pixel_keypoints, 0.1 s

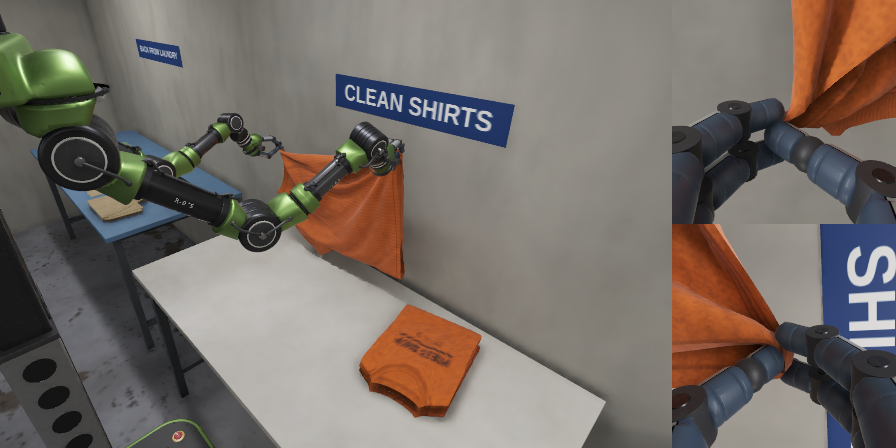R 184 -217 1201, 48 -34 81, 5 -91 -41, 0, tips 0 -6 145, 12 4 147, -12 3 146. L -240 -314 1666, 78 0 63, -25 92 31, 0, tips 0 -2 140, 12 -9 146, -12 -3 144. Base. Camera 1017, -1 -87 -50

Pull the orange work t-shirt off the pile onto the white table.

R536430499551423501551409498t500527483i500476486m500480488 L410398499435408500436401500t500484490i500519490m500516491 B500500500
